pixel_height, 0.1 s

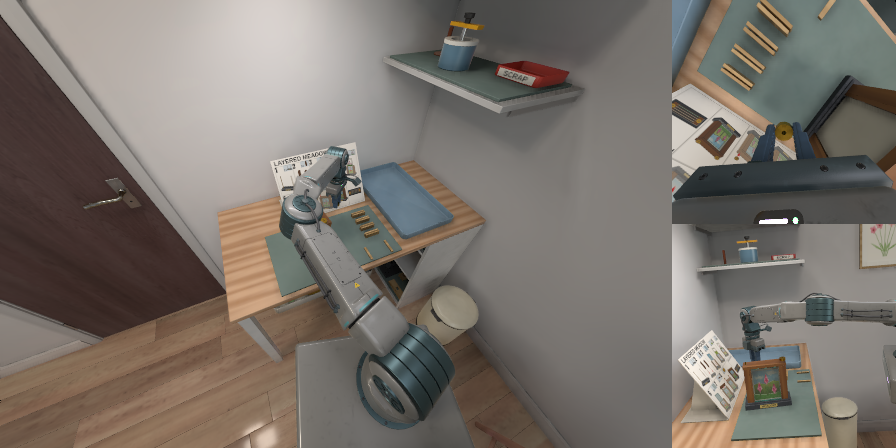R 3 665 724, 0 100 0, -40 0 -92, 24. Camera 811, 0 74 67, 100 0 0

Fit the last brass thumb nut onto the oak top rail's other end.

R331196186500482500476
